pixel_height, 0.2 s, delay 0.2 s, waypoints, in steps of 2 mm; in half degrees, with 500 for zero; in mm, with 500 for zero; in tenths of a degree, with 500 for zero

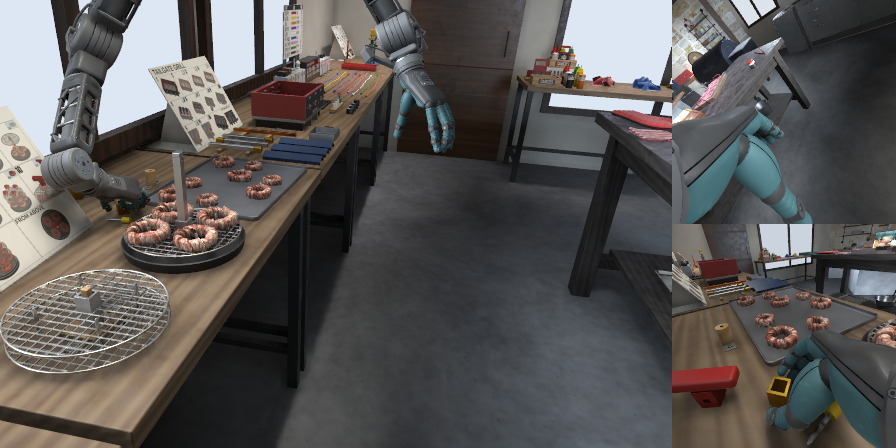R -494 486 1120, -30 80 52, 86 -1 51, 44, tips 15 17 124, 24 76 125, 6 76 125, -10 40 66. L 184 266 1024, 0 100 0, -63 0 78, 96, tips 15 12 123, 21 -106 124, 4 -106 125, -13 -107 122. Base. Camera 1368, 2 42 91, 100 -5 0

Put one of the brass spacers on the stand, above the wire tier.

R121204441501500500481t500512500i500488500m500488500r500500500 L417138551 B500500500
